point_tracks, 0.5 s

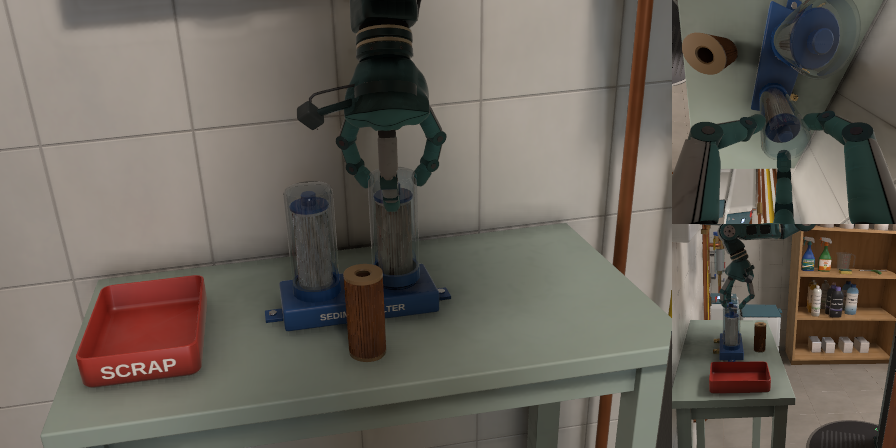R 66 -47 835, 10 79 60, 8 -61 79, 51, tips 0 -33 151, 30 17 152, -30 17 152. Camera 454, -7 -91 -40
0: (385.4, 90.2, 0.763)
1: (390.6, 200.6, 0.807)
2: (391.7, 166.3, 0.863)
3: (0.000, -0.033, 0.151)
4: (0.030, 0.017, 0.152)
5: (-0.030, 0.017, 0.152)

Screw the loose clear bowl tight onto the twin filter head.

0: (362.2, 87.1, 0.782)
1: (369.1, 191.3, 0.832)
2: (411.2, 171.7, 0.843)
3: (0.000, 0.003, 0.132)
4: (-0.013, -0.008, 0.121)
5: (0.014, -0.008, 0.120)
